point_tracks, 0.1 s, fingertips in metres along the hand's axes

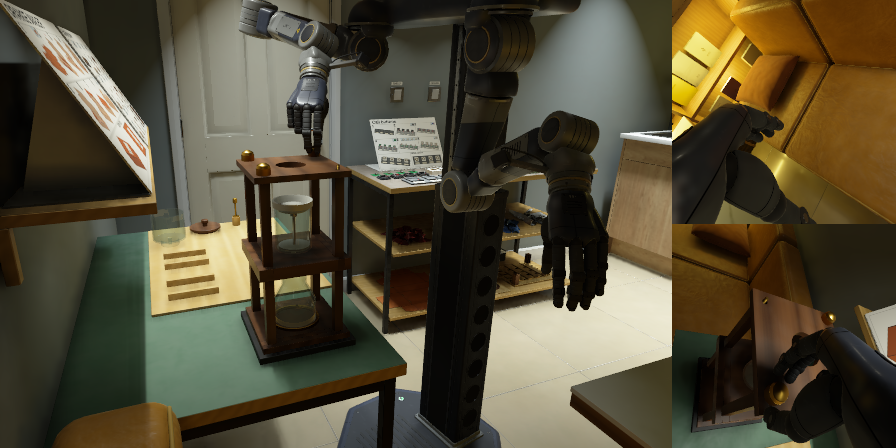R -43 -165 995, -1 95 32, -15 32 -94, 34, tips 15 22 125, 24 71 126, 7 71 125, -10 39 64, -21 39 59. L 331 89 719, 0 95 31, 21 -31 93, 96, tips 15 12 123, 21 -106 124, 4 -106 125, -13 -107 122, -28 -104 102. Base. Camera 547, 0 -95 -32
0: (314.5, 84.5, 0.956)
1: (316.9, 142.1, 1.020)
2: (312.0, 146.2, 0.970)
3 thumb: (0.015, 0.022, 0.125)
4 index: (0.024, 0.071, 0.126)
5 middle: (0.007, 0.071, 0.125)
6 ring: (-0.010, 0.039, 0.064)
7 little: (-0.021, 0.039, 0.059)
10: (565.8, 205.5, 0.682)
11: (545.6, 266.6, 0.773)
12: (562.6, 299.0, 0.666)
13 thumb: (0.015, 0.012, 0.123)
14 index: (0.021, -0.106, 0.124)
15 middle: (0.004, -0.106, 0.125)
16 ring: (-0.013, -0.107, 0.122)
17 little: (-0.028, -0.104, 0.102)
base: (0.000, 0.000, 0.000)

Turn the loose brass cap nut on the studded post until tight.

0: (314.0, 84.7, 0.956)
1: (313.3, 142.4, 1.020)
2: (315.8, 146.5, 0.969)
4 index: (0.024, 0.072, 0.126)
6 ring: (-0.010, 0.040, 0.065)
10: (565.7, 205.6, 0.681)
11: (545.5, 266.6, 0.773)
12: (562.5, 299.1, 0.665)
